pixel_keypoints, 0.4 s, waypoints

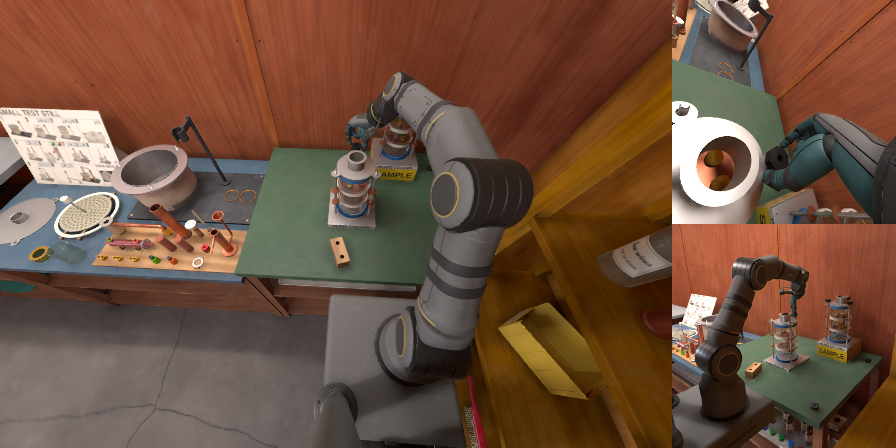R 61 -235 672, 0 54 84, -67 -62 40, 23, tips 12 14 104, 13 64 105, 6 37 62. Base. Camera 666, 0 -54 -84

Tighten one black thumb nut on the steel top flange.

R523323501527386503511378498t500500500i501500500m500500499 B500500500
